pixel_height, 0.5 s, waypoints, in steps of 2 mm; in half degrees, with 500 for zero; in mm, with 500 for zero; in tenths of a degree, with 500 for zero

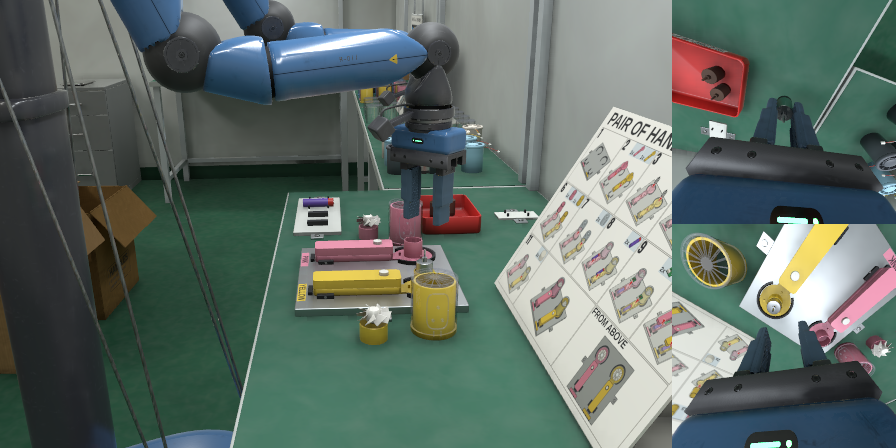R 123 279 887, 0 100 0, -75 0 67, 40. L 180 304 1351, 0 100 0, -14 0 99, 22. Base. Camera 1201, -1 31 95, 100 2 0

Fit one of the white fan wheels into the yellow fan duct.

R377266446500489500518 L417167460500498500490 B500500500
